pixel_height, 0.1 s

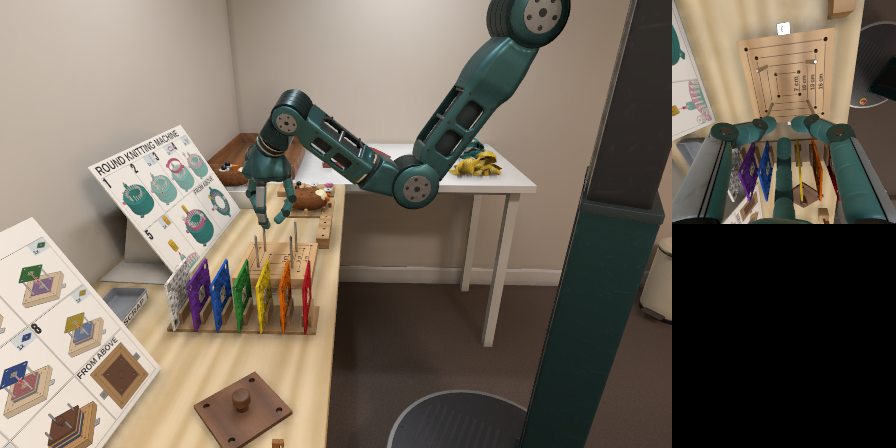R -145 358 821, -5 100 2, 78 5 -63, 22, tips 0 -19 152, 16 9 153, -17 10 153. Base. Camera 503, 0 41 91, 100 1 0

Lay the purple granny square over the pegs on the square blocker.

R250225147501482503499t500500500i499500500m500500500 B500500500
